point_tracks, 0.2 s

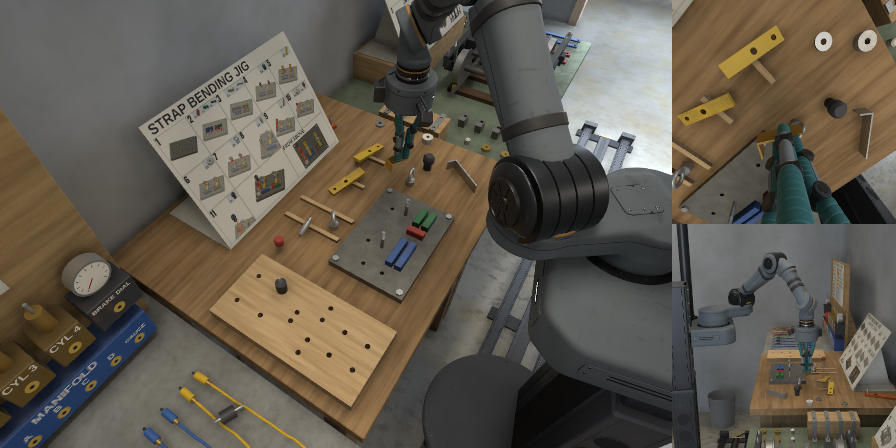R 148 -161 974, 1 63 77, 55 -65 52, 7. Base. Camera 741, -2 -63 -77
0: (405.9, 108.4, 0.881)
1: (396.8, 155.9, 0.967)
2: (402.5, 149.2, 0.981)
base: (0.000, 0.000, 0.000)

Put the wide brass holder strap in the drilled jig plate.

0: (409.6, 113.8, 0.863)
1: (399.7, 160.0, 0.952)
2: (406.8, 156.8, 0.959)
